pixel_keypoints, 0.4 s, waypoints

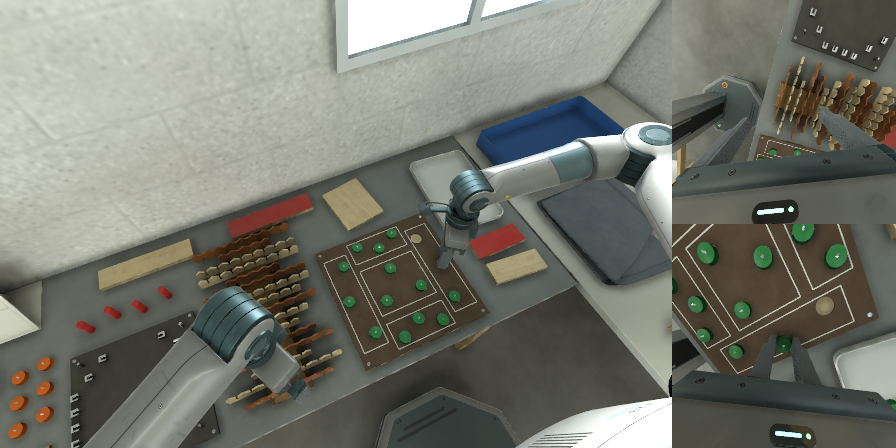R 283 91 937, 1 61 79, 24 -77 59, 29. L -109 254 626, 3 53 85, -76 -54 36, 128. Base. Camera 880, -3 -53 -85

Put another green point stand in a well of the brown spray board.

R615516499603560510605541501 L424689501411671501468756500 B500500500
